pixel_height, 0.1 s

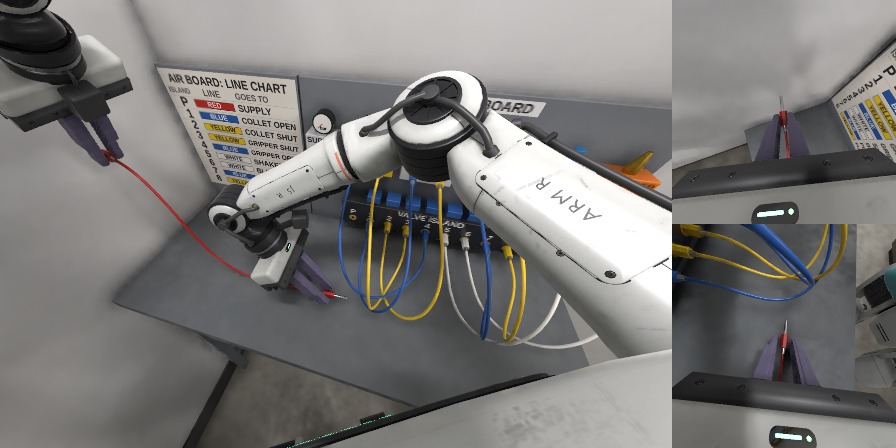R -26 468 232, 52 85 -12, -23 0 -97, 24. L -390 203 353, -44 85 30, 47 -7 88, 13. Base. Head -13 47. Camera 484, 0 73 68, 100 0 0

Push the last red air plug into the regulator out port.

R323291015500500501500 L105152281500500500487 B500500500
